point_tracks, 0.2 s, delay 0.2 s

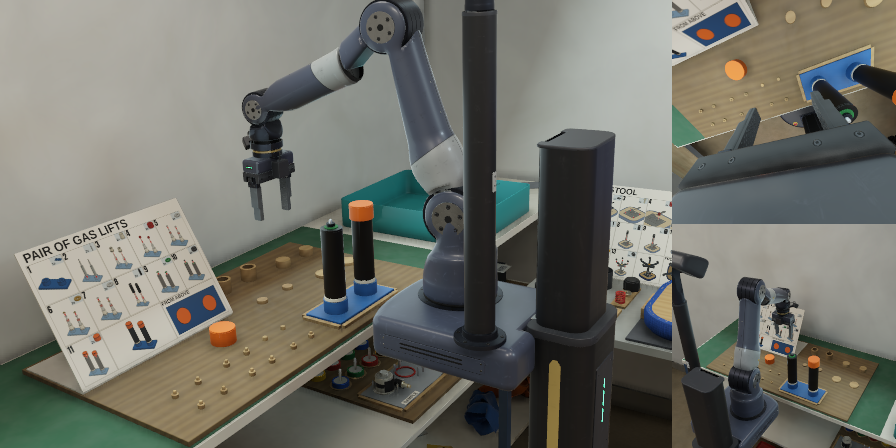R -137 -32 1683, 6 95 32, 64 -28 72, 74. Base. Camera 1589, -6 -95 -31
0: (266.8, 154.3, 1.645)
1: (256.5, 214.4, 1.649)
2: (286.5, 202.6, 1.716)
base: (0.000, 0.000, 0.000)

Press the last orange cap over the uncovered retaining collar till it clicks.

0: (229.4, 189.1, 1.619)
1: (222.0, 250.6, 1.618)
2: (247.8, 236.5, 1.695)
